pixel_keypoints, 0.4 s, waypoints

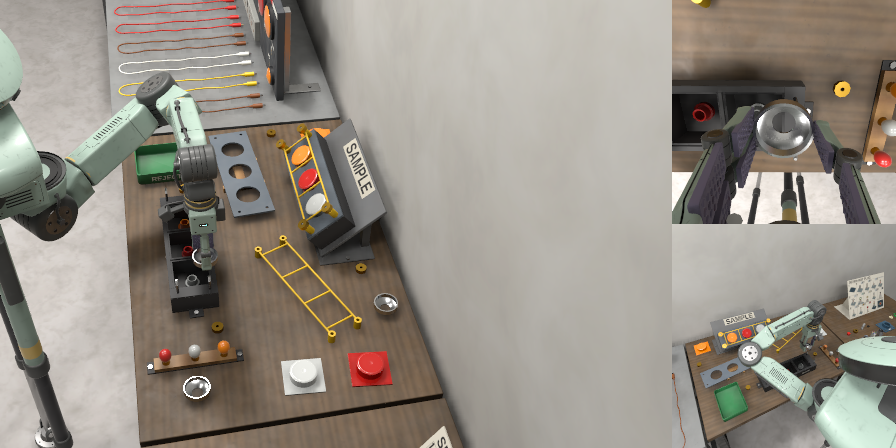R -280 60 1745, -6 72 69, 22 68 -69, 52. Base. Camera 1423, 6 -72 -70

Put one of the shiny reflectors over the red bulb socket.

R350438541353484537356515541
